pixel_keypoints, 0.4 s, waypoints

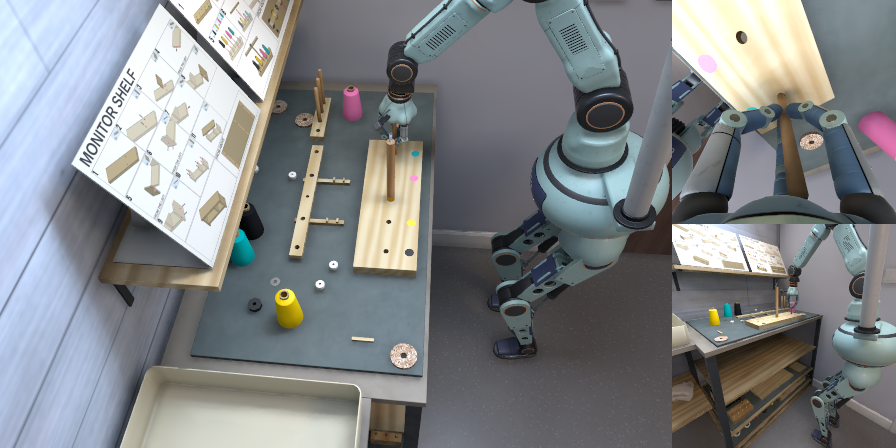R 158 -230 1547, 1 58 82, -38 -75 53, 6, tips 0 -11 146, 10 5 146, -9 6 146. Base. Camera 2053, -8 -61 -79

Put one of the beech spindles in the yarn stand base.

R558327514559381512556375510t500505497i492496496m507494496
